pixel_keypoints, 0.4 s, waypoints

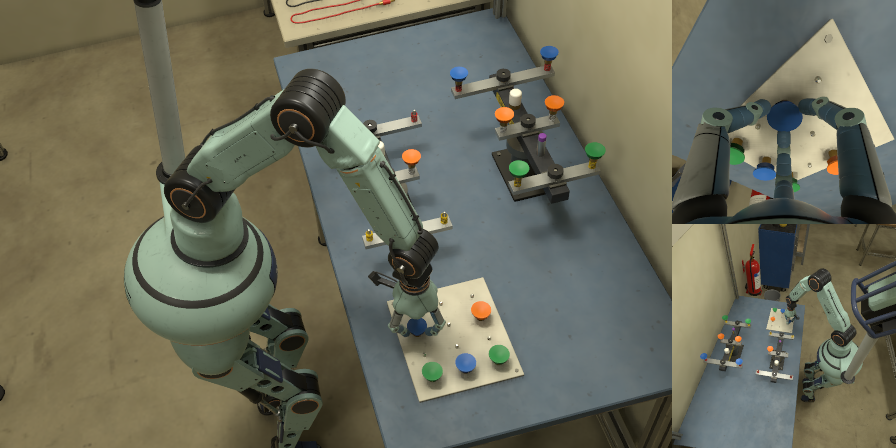R 167 210 1810, 10 62 77, 85 -45 26, 38, tips 0 -26 147, 24 14 146, -24 14 147. Base. Camera 1597, -9 -62 -78

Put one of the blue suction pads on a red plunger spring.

R577593492570650494587635492t500513495i486492494m515491493 B500500500
